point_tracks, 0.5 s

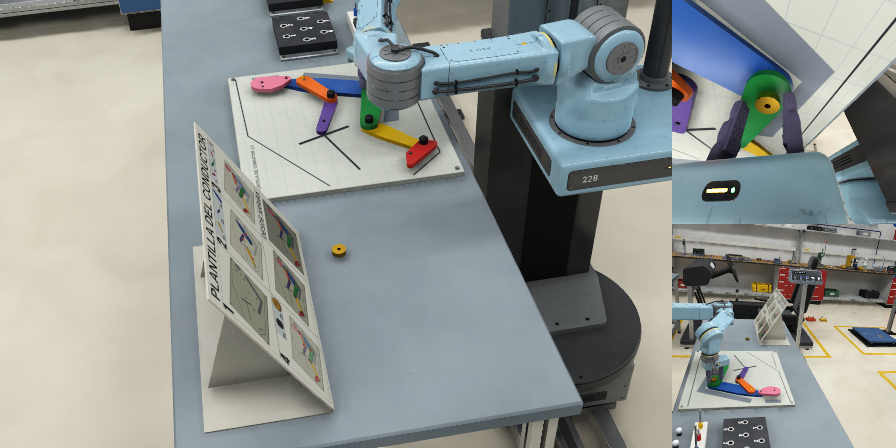R 96 -328 1978, 5 77 63, 78 -43 45, 42. Base. Camera 1061, -5 -77 -64
0: (377.7, 23.6, 1.902)
1: (368.1, 78.4, 1.964)
2: (389.5, 68.5, 1.993)
base: (0.000, 0.000, 0.000)

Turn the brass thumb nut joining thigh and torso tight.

0: (368.0, 22.1, 1.909)
1: (373.7, 78.7, 1.962)
2: (365.3, 65.4, 2.008)
